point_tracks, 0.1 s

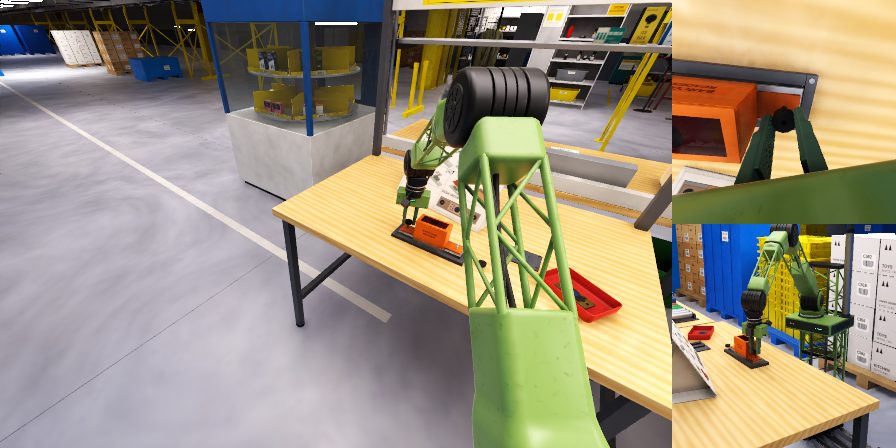R 274 -2 1062, 0 82 57, -95 -18 25, 25. Base. Camera 666, 0 -82 -58
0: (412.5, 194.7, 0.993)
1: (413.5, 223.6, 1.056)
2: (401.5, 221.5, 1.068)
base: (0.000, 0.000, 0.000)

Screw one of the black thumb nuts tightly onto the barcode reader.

0: (412.2, 196.3, 0.997)
1: (409.9, 224.4, 1.063)
2: (404.6, 223.4, 1.068)
